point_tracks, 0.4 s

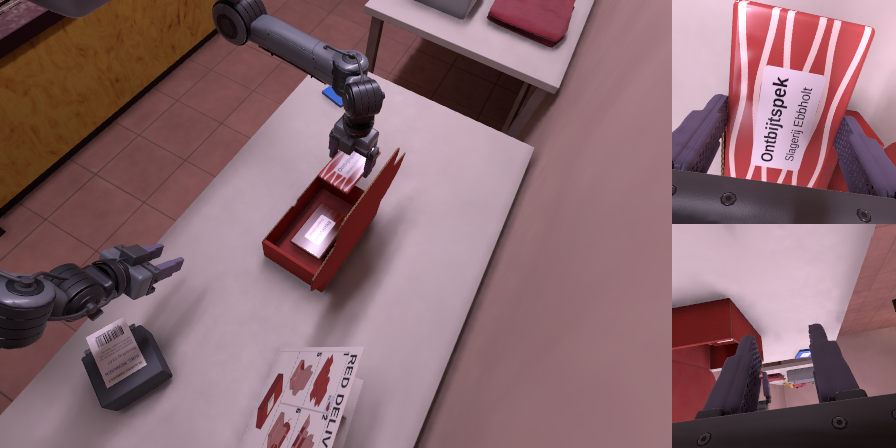R -338 68 815, 31 -17 94, -85 -50 19, 42. L 37 -156 1020, -8 48 87, 83 52 -21, 90. Base. Camera 1732, 9 -48 -87
0: (116.9, 274.6, 0.703)
1: (177.5, 265.3, 0.809)
2: (153.7, 249.4, 0.821)
10: (355.9, 127.5, 0.915)
11: (368.3, 171.2, 1.009)
12: (331.6, 149.6, 1.032)
base: (0.000, 0.000, 0.000)

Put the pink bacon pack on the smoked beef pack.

0: (116.9, 274.7, 0.703)
1: (177.5, 265.3, 0.809)
2: (153.7, 249.4, 0.821)
10: (334.5, 163.9, 0.864)
11: (349.3, 206.0, 0.958)
12: (311.8, 183.4, 0.980)
